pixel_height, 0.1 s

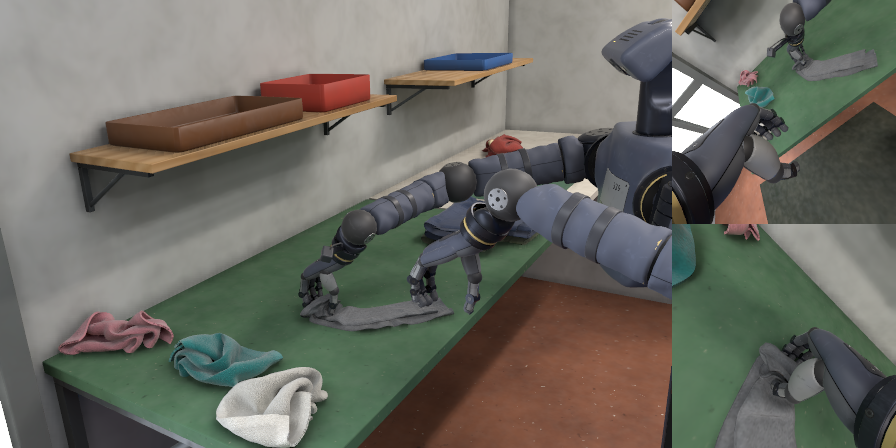R -68 629 1284, 3 100 -2, -85 3 52, 35, tips 15 22 124, 21 72 125, 4 73 125, -13 73 122, -28 75 109. L 158 454 932, 0 100 0, 77 0 -64, 52, tips 15 -13 124, 21 -80 125, 4 -80 125, -13 -81 122, -27 -83 109. Base. Camera 647, -2 32 95, 100 5 0

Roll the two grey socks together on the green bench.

R321308015500500500494t500502500i500495500m500495500r500494500l500495500 L448299193500500500501t500500500i500500500m500501500r500500500l500500500 B500500500
